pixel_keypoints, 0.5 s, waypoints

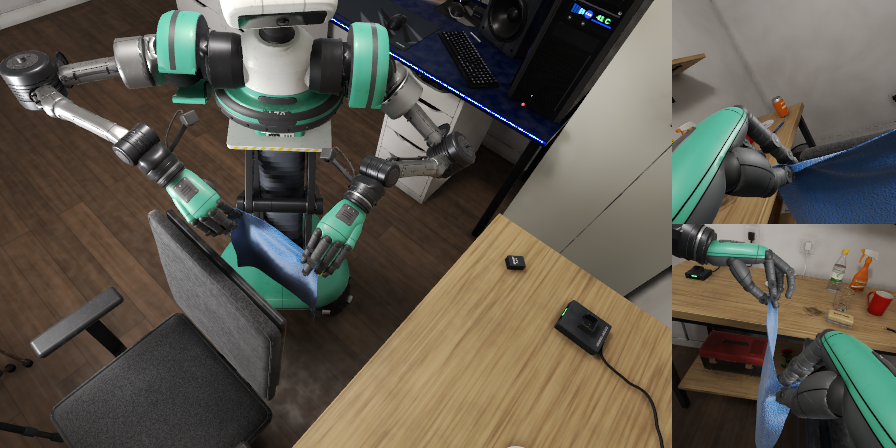R -214 -20 860, 40 37 84, 58 61 -54, 0, tips 10 46 124, 20 52 126, 3 59 126, -12 60 121, -27 64 109. L -53 68 809, -50 74 44, 28 -35 90, 8, tips 12 -43 124, 21 -50 125, 4 -81 125, -12 -60 121, -28 -73 109. Camera 1758, 9 -57 -82

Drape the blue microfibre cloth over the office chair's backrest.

R311451515355477516357487518t507519493i500485494m501494498l500501500 L447499494421561493415567502t505479491i499514494m500500500r500500500l500502500
